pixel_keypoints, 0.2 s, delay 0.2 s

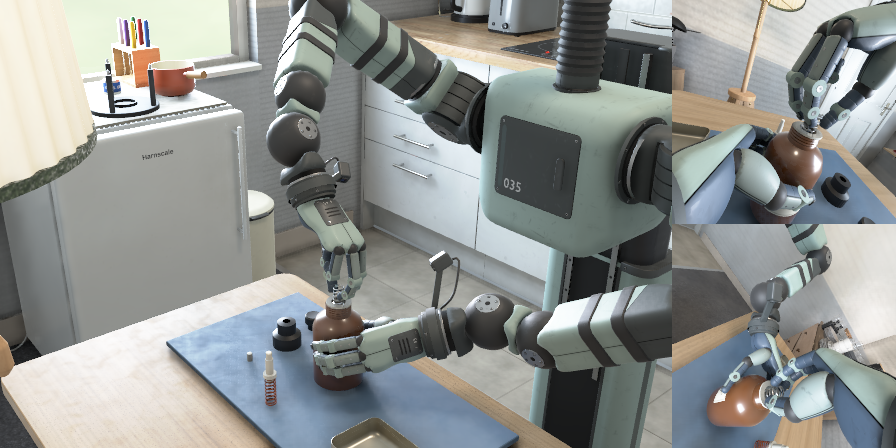R 5 83 980, -5 94 33, 61 29 -73, 11, tips 12 26 104, 20 48 105, 5 52 105, -8 37 47. L 4 150 1006, -70 6 71, 67 -30 68, 60, tips 13 -5 105, 18 -78 105, 4 -78 105, -10 -77 102. Base. Camera 1417, 0 -91 -40

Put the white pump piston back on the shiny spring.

R483446469470573478491591466t501494500i500510501m500506500r500498508 L571674500518653495486683505t501467495i500516500m500510499r500505500 B500500500
